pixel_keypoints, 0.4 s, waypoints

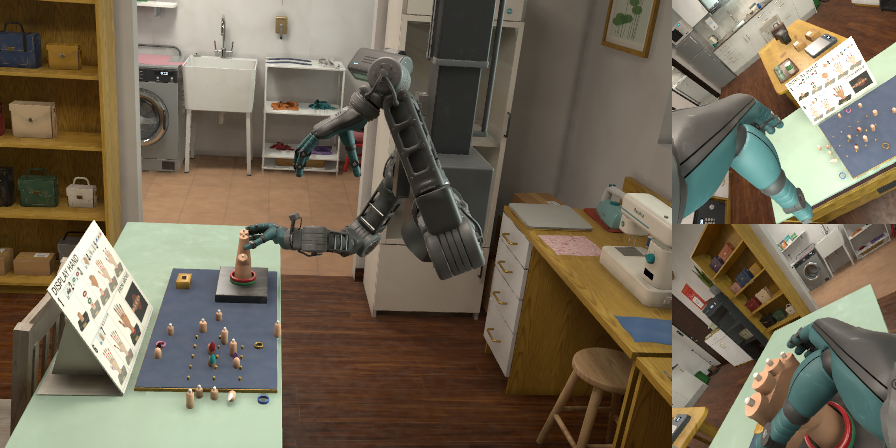R -263 44 2119, -96 27 -1, -11 -36 93, 96, tips 15 -18 120, 21 112 121, 3 112 123, -13 112 119. L -15 -110 1470, -7 93 35, 99 4 9, 96, tips 15 12 123, 21 -106 124, 4 -106 125, -13 -107 122. Base. Camera 980, 7 -93 -35

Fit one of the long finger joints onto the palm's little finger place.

R468497501430524502429502502i500500500m500500500r500499500 L496332500 B500500500
